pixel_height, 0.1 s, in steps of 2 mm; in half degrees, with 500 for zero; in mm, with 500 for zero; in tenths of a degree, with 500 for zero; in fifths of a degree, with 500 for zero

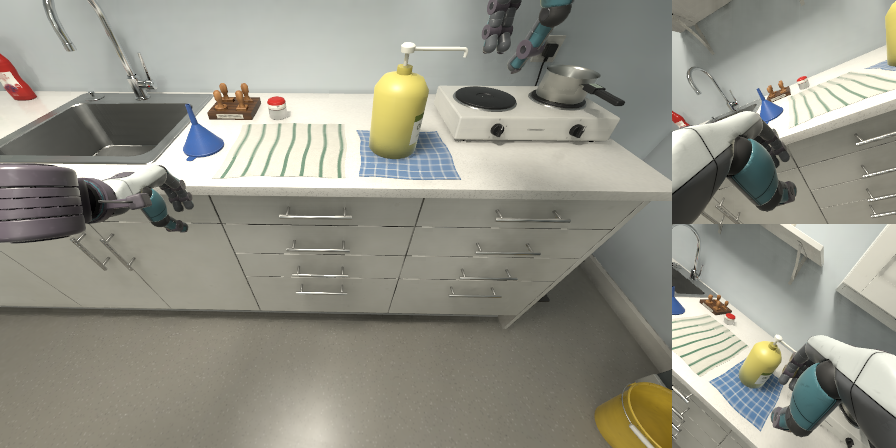R 257 101 463, -3 99 17, -16 -17 97, 39, tips 21 28 153, 30 88 155, 6 88 154. L -328 388 404, 12 96 26, 19 23 -95, 34, tips 22 -30 153, 30 -85 154, 6 -85 155. Base. Head 0 46. Camera 1317, 0 72 69, 100 0 0

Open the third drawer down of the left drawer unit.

R507047608500500500501t500500500i500500500m500501500 L174230449500496491501t500500500i500500501m500500500 B500500500 E501500
